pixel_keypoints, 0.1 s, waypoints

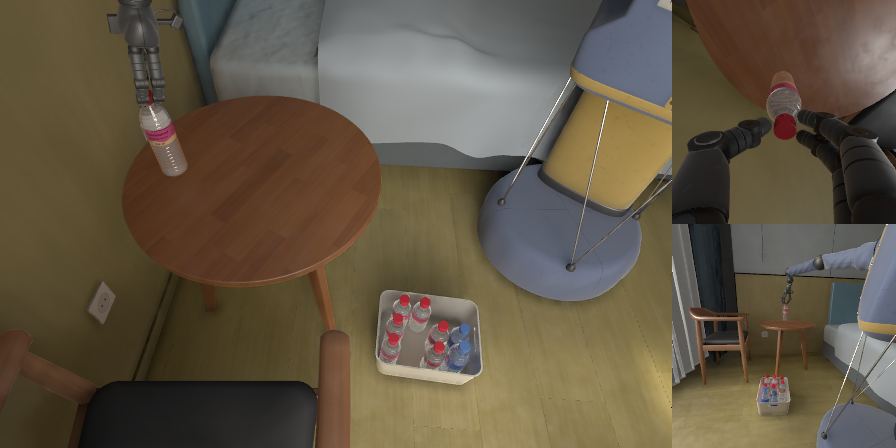R -405 -285 888, -19 70 68, 47 68 -57, 33, tips 0 -28 177, 15 27 178, -15 28 179. Camera 1363, 1 -61 -79

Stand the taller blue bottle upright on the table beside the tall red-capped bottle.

R303214499308290501313310497t500496500i500504500m500503500
